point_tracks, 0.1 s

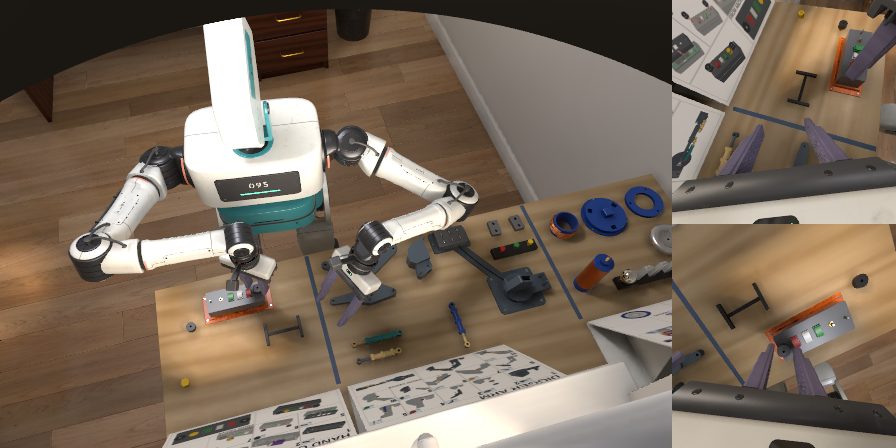R -207 163 1331, 1 50 86, -93 -31 20, 36. L -10 214 1278, -38 71 60, -62 -67 40, 75. Base. Camera 2062, -2 -51 -86
0: (248.6, 265.6, 1.228)
1: (265.5, 288.8, 1.326)
2: (246.5, 281.7, 1.337)
10: (349.7, 277.1, 1.207)
11: (319.4, 294.2, 1.297)
12: (342.8, 322.0, 1.259)
base: (0.000, 0.000, 0.000)

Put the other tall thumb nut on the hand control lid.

0: (248.3, 265.3, 1.226)
1: (266.3, 284.2, 1.330)
2: (245.1, 286.1, 1.328)
